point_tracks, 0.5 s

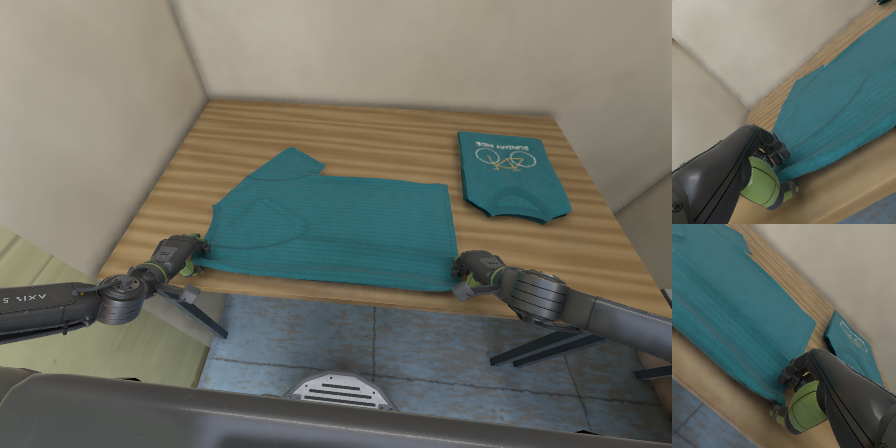R 289 135 642, 0 57 82, -3 -82 57, 30, tips 15 25 125, 21 69 126, 4 70 125, -13 72 123, -29 74 110. L -328 87 677, 3 31 95, -10 95 -30, 31, tips 16 -25 125, 21 -72 126, 3 -70 125, -14 -71 123, -29 -73 111. Base. Head 6 54. Camera 628, 0 -58 -81
0: (482.4, 256.8, 0.544)
1: (462.9, 291.7, 0.628)
2: (456.6, 271.4, 0.657)
3: (0.015, 0.025, 0.125)
4: (0.021, 0.069, 0.126)
5: (0.004, 0.070, 0.125)
6: (-0.013, 0.072, 0.123)
7: (-0.029, 0.074, 0.110)
10: (172.0, 247.4, 0.563)
11: (198.2, 268.8, 0.669)
12: (203.3, 248.2, 0.685)
13: (0.016, -0.025, 0.125)
14: (0.021, -0.072, 0.126)
15: (0.003, -0.070, 0.125)
16: (-0.014, -0.071, 0.123)
17: (-0.029, -0.073, 0.111)
base: (0.000, 0.000, 0.000)
head: (0.098, 0.950)

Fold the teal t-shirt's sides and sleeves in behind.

0: (483.2, 259.1, 0.539)
1: (465.1, 298.3, 0.617)
2: (456.1, 271.1, 0.656)
3: (0.015, 0.016, 0.125)
4: (0.020, 0.078, 0.125)
5: (0.004, 0.079, 0.125)
6: (-0.012, 0.078, 0.122)
7: (-0.028, 0.080, 0.109)
10: (170.1, 250.8, 0.557)
11: (196.0, 275.0, 0.661)
12: (202.7, 247.9, 0.681)
13: (0.015, -0.016, 0.125)
14: (0.021, -0.078, 0.125)
15: (0.004, -0.078, 0.125)
16: (-0.013, -0.078, 0.122)
17: (-0.028, -0.080, 0.109)
